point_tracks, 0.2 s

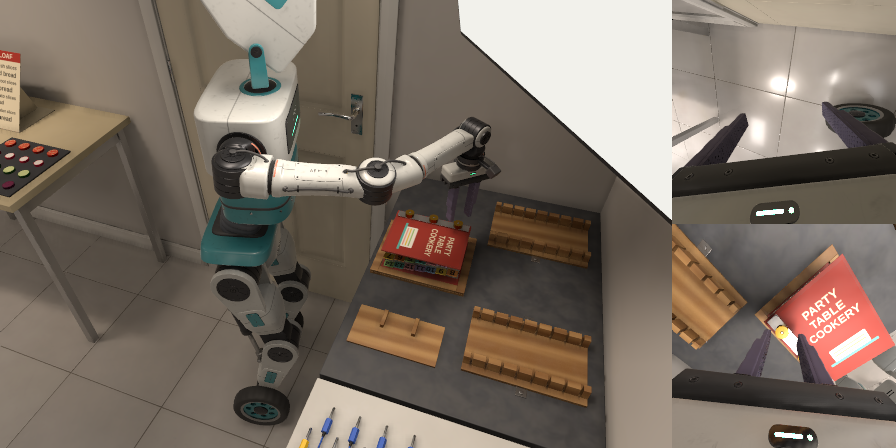R 341 -29 1394, 1 75 66, -93 25 -26, 45. L -392 111 2086, -32 68 65, 94 28 18, 128. Base. Camera 1860, -2 -75 -67
0: (464.9, 177.4, 1.314)
1: (468.2, 209.6, 1.402)
2: (447.8, 215.3, 1.385)
10: (246.4, 230.4, 2.008)
11: (257.7, 254.7, 2.099)
12: (222.8, 245.1, 2.073)
base: (0.000, 0.000, 0.000)

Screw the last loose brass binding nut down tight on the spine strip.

0: (452.7, 172.7, 1.291)
1: (458.3, 205.3, 1.380)
2: (434.5, 211.8, 1.361)
10: (246.4, 230.4, 2.008)
11: (257.7, 254.7, 2.099)
12: (222.7, 245.1, 2.073)
